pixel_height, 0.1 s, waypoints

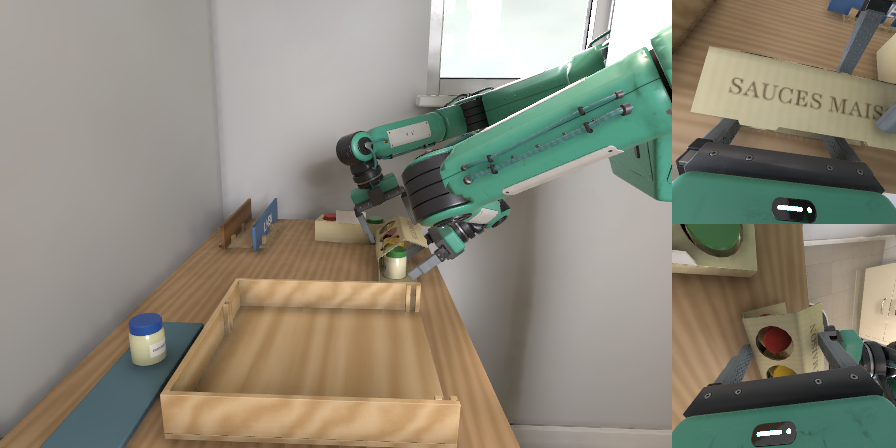R 136 312 1069, 43 90 -1, 90 -43 -4, 97. L 171 372 993, -77 64 3, 4 0 100, 110. Base. Camera 390, 0 27 96, 100 -1 0

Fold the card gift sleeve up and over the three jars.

R391229074499500501499 L409267008500500498500 B500500500
